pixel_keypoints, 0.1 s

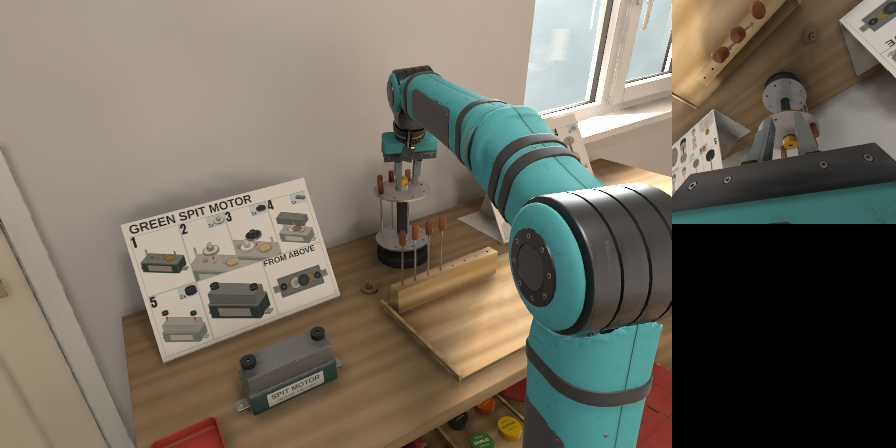R 161 -99 1002, 6 71 70, -100 9 0, 27. Base. Camera 651, -8 -89 -46

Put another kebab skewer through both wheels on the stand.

R592376445600445446578447450 B500500500
